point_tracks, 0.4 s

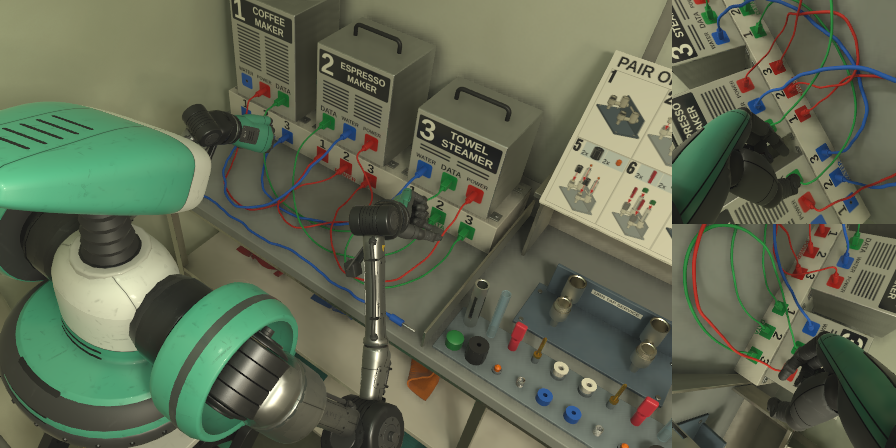R 181 13 1131, 82 29 49, -31 -48 82, 13, tips 15 27 124, 15 66 125, 7 44 75, -10 40 66, -22 39 59. L -181 -194 1319, -13 -25 96, -95 -24 -19, 13, tips 15 -27 124, 15 -66 125, 7 -44 74, -10 -40 66, -22 -39 60. Base. Camera 983, 4 -71 -71
0: (380.3, 211.0, 1.073)
1: (433.5, 234.2, 1.118)
2: (425.8, 225.8, 1.145)
3: (0.015, 0.027, 0.124)
4: (0.015, 0.066, 0.125)
5: (0.007, 0.044, 0.075)
6: (-0.010, 0.040, 0.066)
7: (-0.022, 0.039, 0.059)
10: (253.6, 142.2, 1.204)
11: (246.5, 134.0, 1.316)
12: (261.2, 138.0, 1.322)
13: (0.015, -0.027, 0.124)
14: (0.015, -0.066, 0.125)
15: (0.007, -0.044, 0.074)
16: (-0.010, -0.040, 0.066)
17: (-0.022, -0.039, 0.060)
base: (0.000, 0.000, 0.000)

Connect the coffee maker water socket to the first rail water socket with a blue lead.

0: (379.6, 210.6, 1.074)
1: (432.8, 233.7, 1.119)
2: (425.4, 225.4, 1.145)
7: (-0.021, 0.039, 0.059)
10: (253.3, 142.3, 1.205)
11: (246.1, 134.1, 1.317)
12: (260.9, 138.1, 1.324)
15: (0.006, -0.044, 0.074)
16: (-0.010, -0.040, 0.065)
17: (-0.021, -0.039, 0.060)
base: (-0.004, 0.086, 0.007)
